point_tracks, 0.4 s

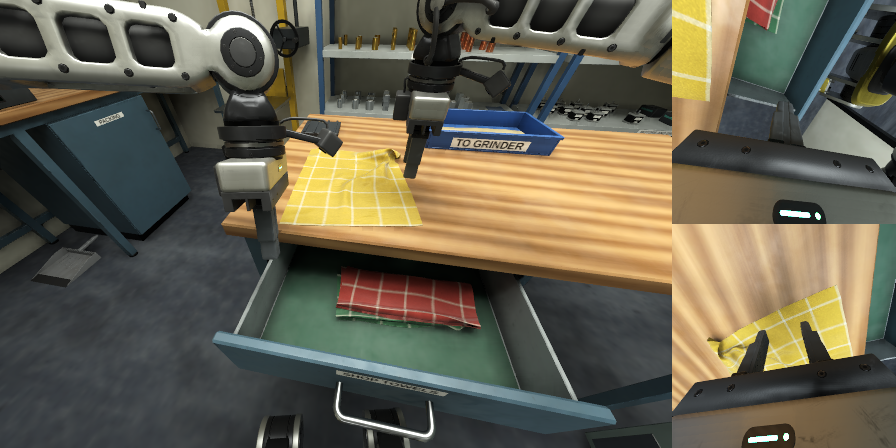R 136 -110 409, 0 73 68, -22 67 -71, 46. L -88 33 301, 1 92 40, 4 40 -92, 0. Base. Head -3 43. Camera 1115, 0 -73 -68
0: (427.9, 87.3, 0.327)
1: (409.0, 154.4, 0.432)
2: (409.7, 171.6, 0.385)
10: (256.1, 155.1, 0.254)
11: (267.9, 251.5, 0.292)
12: (271.3, 244.1, 0.310)
base: (0.000, 0.000, 0.000)
head: (-0.049, 0.751)

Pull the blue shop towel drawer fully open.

0: (429.9, 87.0, 0.325)
1: (410.3, 154.4, 0.431)
2: (411.2, 171.7, 0.384)
10: (257.1, 154.9, 0.253)
11: (268.8, 251.6, 0.291)
12: (272.2, 244.2, 0.310)
base: (-0.055, 0.005, -0.171)
head: (-0.047, 0.751)
